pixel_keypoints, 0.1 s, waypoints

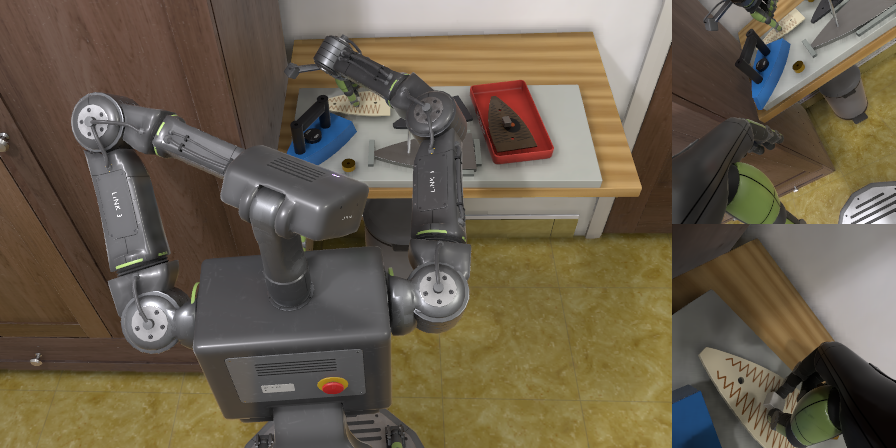R 46 -291 1576, 30 63 72, 6 -77 64, 4, tips 15 33 124, 16 59 125, 7 44 69, -10 40 61, -21 40 55. L -62 10 1227, 7 73 68, 4 68 -73, 96, tips 15 12 123, 21 -106 124, 4 -106 125, -13 -107 122, -28 -104 102. Base. Camera 1074, -7 -64 -77

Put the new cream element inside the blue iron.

R504243496519309498519303495t501510497i502490497m500500496r500500497l500501497 L457430500465541500465475500 B500500500
